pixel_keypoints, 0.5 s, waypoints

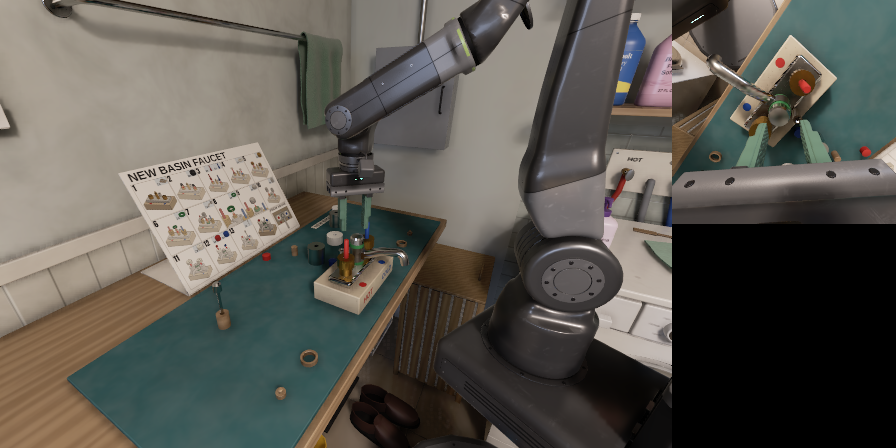R 39 -1 665, 0 91 43, -97 10 -22, 38. Base. Camera 441, 0 -91 -42

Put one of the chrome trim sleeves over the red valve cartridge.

R485420615501490608471495605
